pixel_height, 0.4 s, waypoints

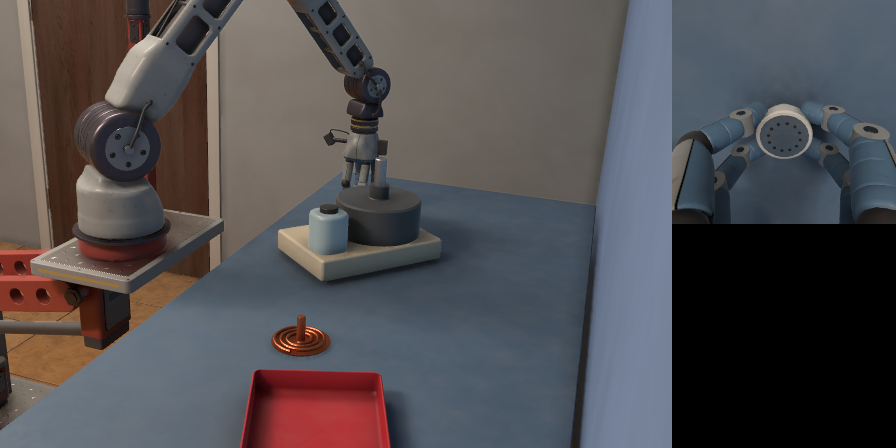R 74 516 1602, -1 100 0, 34 1 94, 27, tips 19 -21 145, 18 22 146, -18 23 146, -18 -22 146. Camera 551, 1 34 94, 100 -4 0

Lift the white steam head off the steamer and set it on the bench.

R359198031500500500485t499527487i501460479m501460478r501540478
